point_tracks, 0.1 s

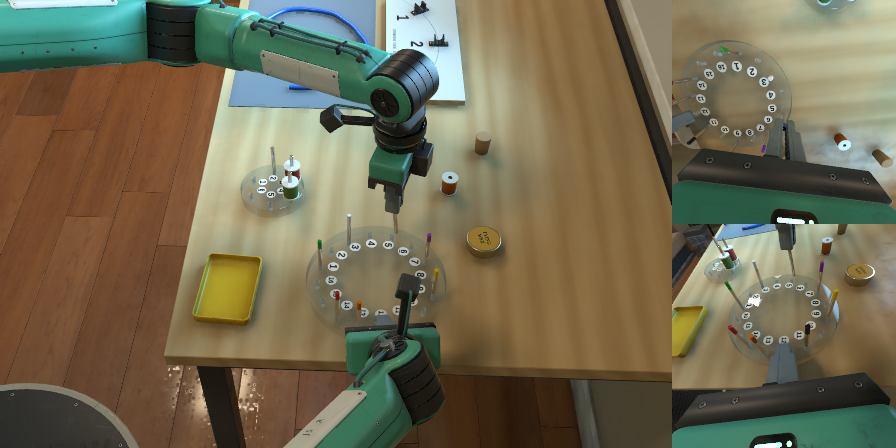R 63 134 1065, -5 -18 98, 100 -6 5, 0. L 83 -32 1139, 1 66 75, 35 -70 62, 5. Camera 918, 0 -67 -74
0: (393.5, 354.2, 0.947)
1: (374.6, 324.0, 1.065)
2: (389.5, 323.1, 1.066)
10: (397.7, 138.0, 1.049)
11: (395.9, 194.5, 1.146)
12: (390.7, 206.5, 1.131)

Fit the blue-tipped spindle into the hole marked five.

0: (393.2, 356.0, 0.952)
1: (374.4, 326.6, 1.069)
2: (389.3, 325.7, 1.070)
10: (397.8, 139.1, 1.049)
11: (395.5, 196.7, 1.145)
12: (391.3, 206.4, 1.132)
